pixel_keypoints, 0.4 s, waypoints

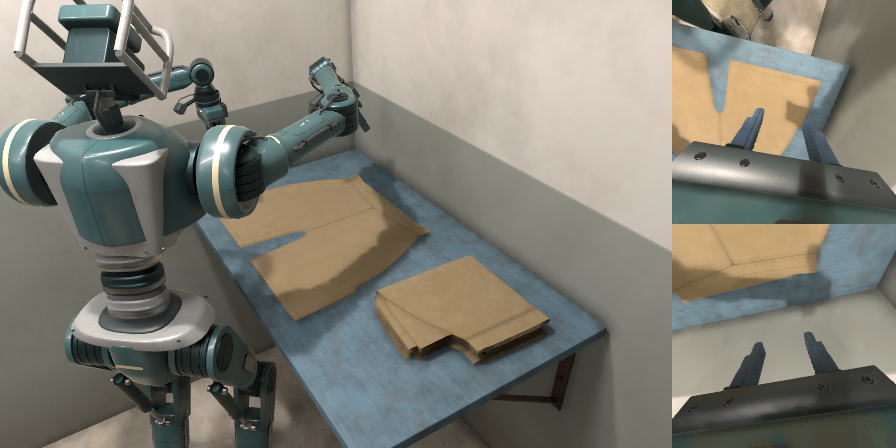R 70 -295 1662, 51 58 63, -48 -42 77, 55. L -337 -223 1587, 7 85 53, -48 -44 76, 55. Base. Camera 917, -5 -83 -56

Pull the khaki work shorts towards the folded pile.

R502306500529355500516345500 L372320500377374500385387500 B502501549
